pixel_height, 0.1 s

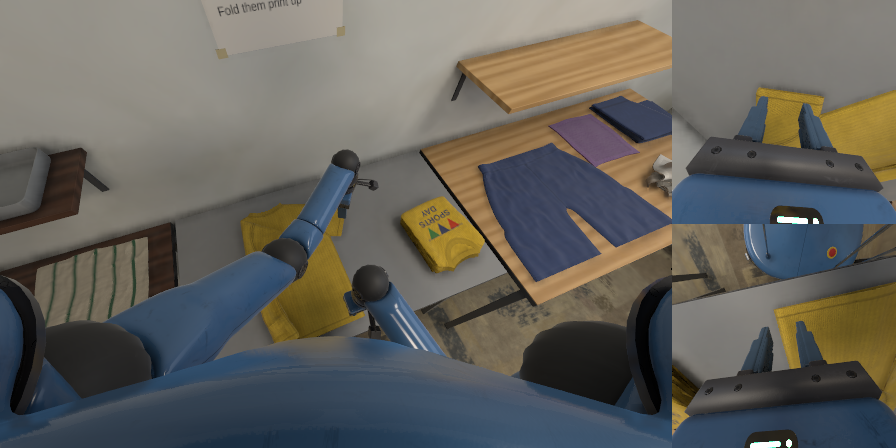R 70 750 162, -1 100 -1, -94 -1 -35, 35. L 27 751 495, 0 100 0, -20 0 -98, 44. Base. Head 0 60. Camera 821, 0 87 50, 100 0 0

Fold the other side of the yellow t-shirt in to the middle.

R359307070501497499500 L342207070500499500500 B500500500
